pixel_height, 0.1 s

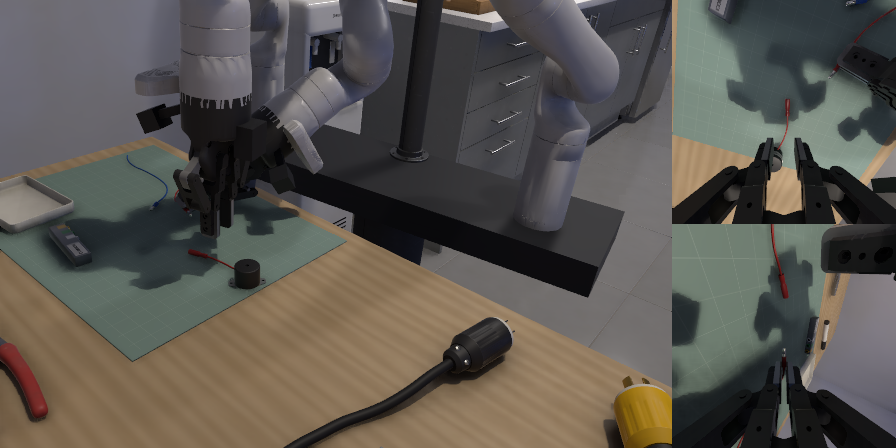R -164 378 725, -72 54 -43, -38 -83 -41, 5. L -116 345 620, -2 100 -1, 37 2 93, 24. Camera 418, 3 49 87, 100 -7 0

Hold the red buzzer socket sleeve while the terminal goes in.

R196194040500500500495 L207215063502501499500
